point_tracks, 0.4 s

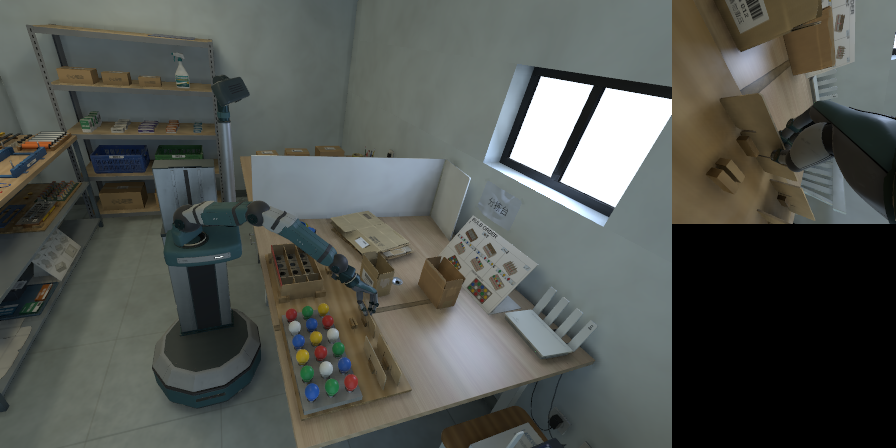R 127 349 1275, 8 100 1, 95 -7 32, 0, tips 15 38 124, 23 52 125, 7 52 125. Base. Camera 1761, 10 -86 -51
0: (364.8, 281.1, 1.274)
1: (364.7, 311.7, 1.272)
2: (369.4, 310.9, 1.278)
3: (0.015, 0.038, 0.124)
4: (0.023, 0.052, 0.125)
5: (0.007, 0.052, 0.125)
base: (0.000, 0.000, 0.000)

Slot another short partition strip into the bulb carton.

0: (363.1, 266.8, 1.265)
1: (363.4, 297.6, 1.263)
2: (368.0, 296.8, 1.270)
3: (0.016, 0.050, 0.120)
4: (0.023, 0.047, 0.123)
5: (0.006, 0.046, 0.122)
